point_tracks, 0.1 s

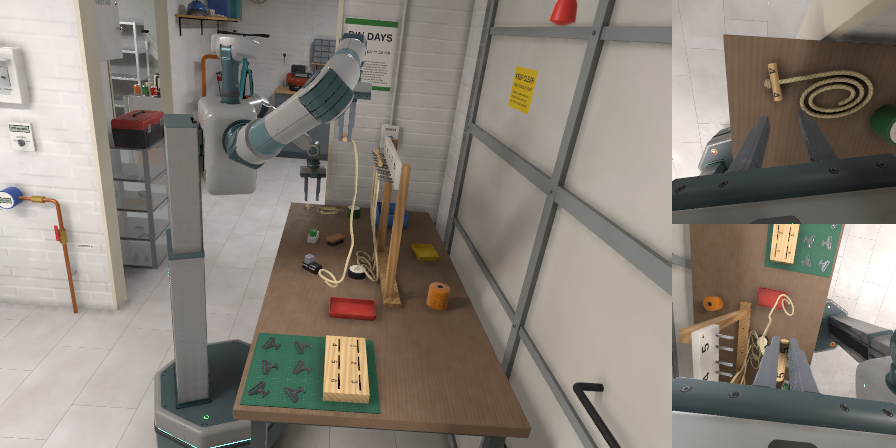R 27 -266 1417, -8 92 37, -100 -7 -3, 15. L -126 -133 2397, -7 92 39, 98 -1 20, 47. Base. Camera 899, 8 -92 -39
0: (347.4, 95.7, 1.372)
1: (349.6, 136.5, 1.418)
2: (338.3, 135.6, 1.417)
10: (311.8, 174.9, 2.351)
11: (317.0, 197.2, 2.404)
12: (304.2, 197.2, 2.390)
base: (0.000, 0.000, 0.000)

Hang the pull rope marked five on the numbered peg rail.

0: (356.6, 105.3, 1.422)
1: (356.2, 144.1, 1.469)
2: (349.9, 143.6, 1.468)
10: (311.7, 174.9, 2.351)
11: (316.9, 197.2, 2.404)
12: (304.2, 197.2, 2.390)
